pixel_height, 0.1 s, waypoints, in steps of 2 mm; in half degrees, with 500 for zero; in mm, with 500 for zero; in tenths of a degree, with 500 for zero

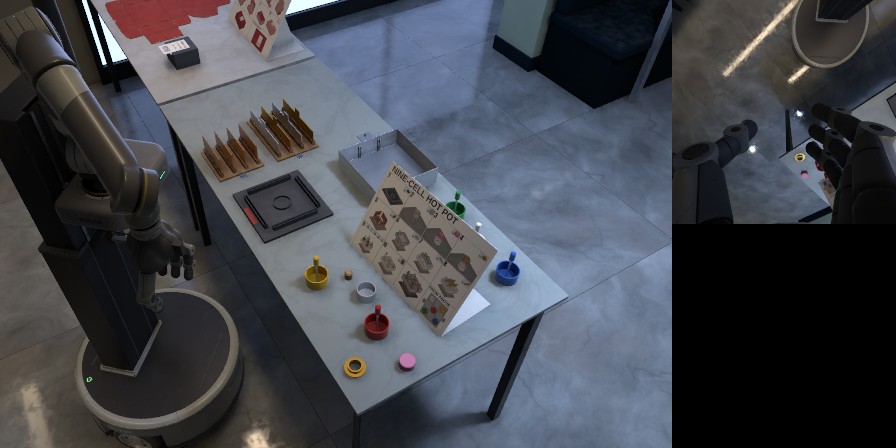R -363 1012 778, 0 100 0, 21 0 98, 69, tips 0 -49 176, 30 44 178, 0 44 178, -30 44 178. Base. Camera 2199, 0 73 69, 100 0 0

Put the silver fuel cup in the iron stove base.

R165286593500500500502t500500500i500502500m500502500r500502500 B601500495
